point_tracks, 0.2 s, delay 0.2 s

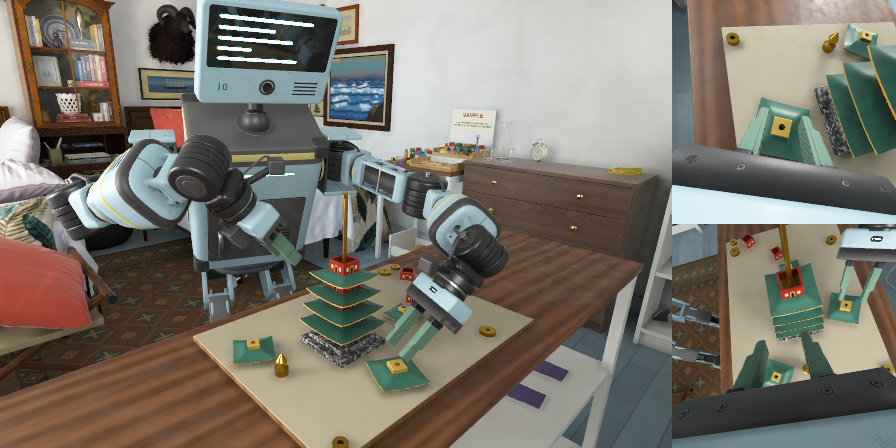R -87 48 714, 47 60 65, 67 23 -70, 42. L 110 205 716, -65 76 0, -33 -28 90, 38. Base. Camera 477, 2 -96 -29
0: (239.6, 207.4, 0.636)
1: (273.0, 246.6, 0.736)
2: (294.6, 256.7, 0.692)
10: (445.5, 289.9, 0.715)
11: (392.0, 334.9, 0.742)
12: (408.2, 353.5, 0.689)
base: (0.000, 0.000, 0.000)

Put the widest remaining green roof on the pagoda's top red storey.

0: (239.5, 207.5, 0.636)
1: (273.0, 246.8, 0.736)
2: (294.5, 256.9, 0.692)
10: (443.4, 307.0, 0.723)
11: (390.3, 350.0, 0.752)
12: (405.2, 369.7, 0.699)
